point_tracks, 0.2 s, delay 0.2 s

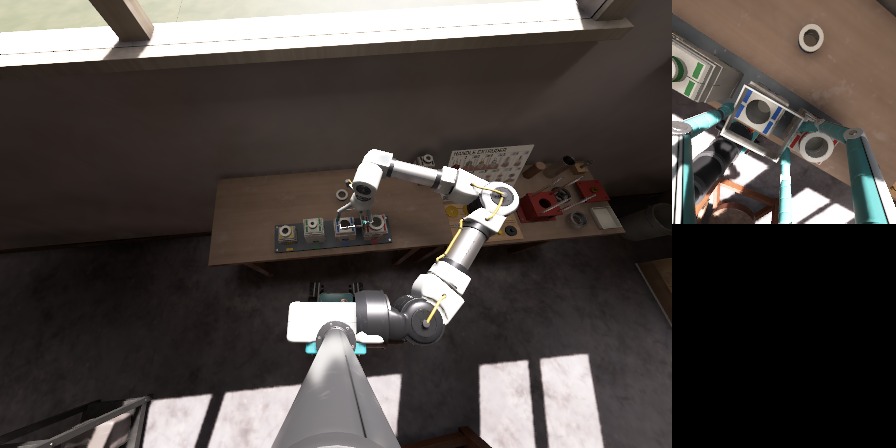R 95 -29 952, 0 36 93, 99 -13 5, 80, tips 0 -87 197, 24 14 198, -20 14 198. Base. Camera 1063, 0 -36 -93
0: (360.2, 203.9, 0.840)
1: (345.7, 217.8, 0.950)
2: (368.9, 214.8, 0.954)
3: (0.000, -0.087, 0.197)
4: (0.024, 0.014, 0.198)
5: (-0.020, 0.014, 0.198)
base: (0.000, 0.000, 0.000)

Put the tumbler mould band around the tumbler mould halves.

0: (354.4, 207.8, 0.856)
1: (342.5, 220.4, 0.966)
2: (361.9, 218.6, 0.969)
3: (0.000, -0.061, 0.201)
4: (0.022, -0.002, 0.195)
5: (-0.019, -0.001, 0.195)
base: (0.000, 0.000, 0.001)
